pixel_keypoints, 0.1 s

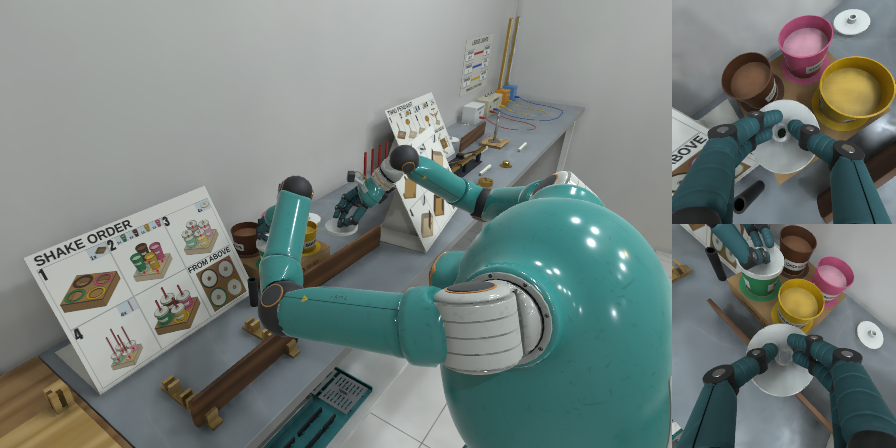R 14 -14 1207, -66 62 43, -11 -65 75, 12, tips 0 -15 145, 12 12 145, -12 17 147. L -161 27 1177, -32 41 85, 95 7 32, 10, tips 0 13 144, 12 -10 145, -12 -20 146. Base. Camera 722, 0 -88 -48

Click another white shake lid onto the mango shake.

R534448501504494505504487497t500505498i500500500m500492497 L447494509442523506434523509t500493497i500503499m500514497 B500500500
